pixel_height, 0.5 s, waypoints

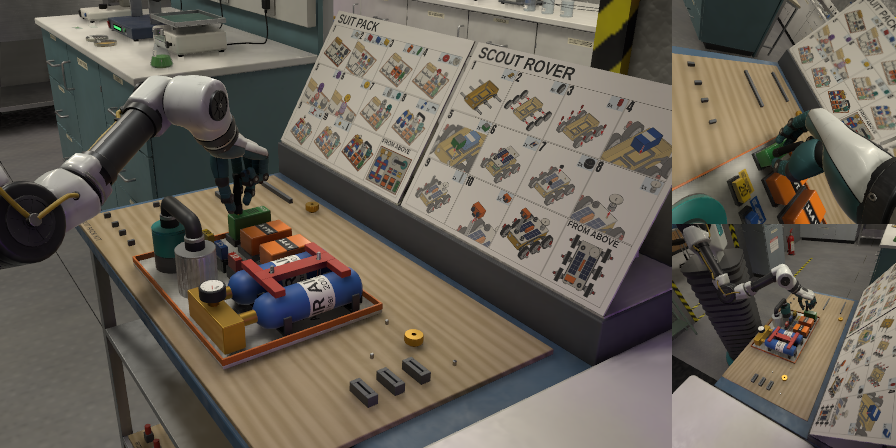R -167 461 1104, 3 100 0, 36 -2 93, 22, tips 15 28 125, 24 65 126, 6 65 126, -10 40 66, -22 39 59. Base. Camera 535, 0 42 91, 100 0 0

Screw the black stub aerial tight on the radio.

R237202069498386502500t500500500i500500500m500500500r500500500l501501500 B500500500
